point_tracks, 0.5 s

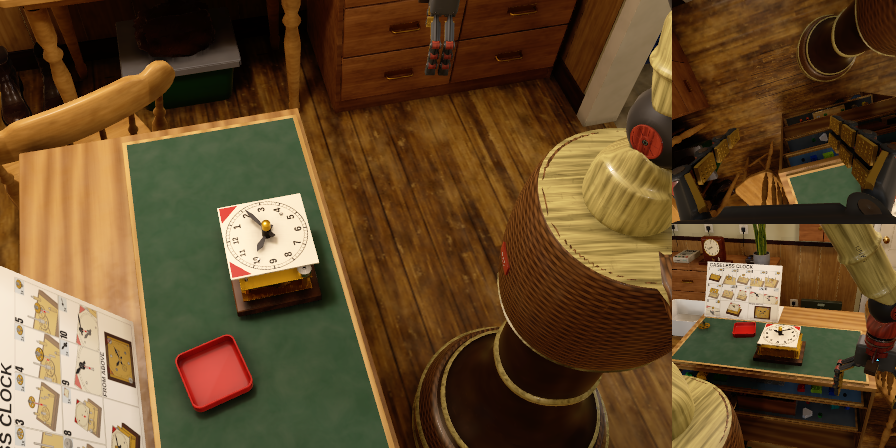R 199 -357 1479, -2 57 82, 1 82 -57, 132. Base. Camera 1220, 3 -57 -82
0: (440.4, 0.5, 1.380)
1: (429.0, 24.0, 1.522)
2: (435.2, 74.8, 1.436)
base: (0.000, 0.000, 0.000)

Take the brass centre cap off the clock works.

0: (422.9, 15.7, 1.355)
1: (416.2, 45.0, 1.485)
2: (414.9, 83.4, 1.422)
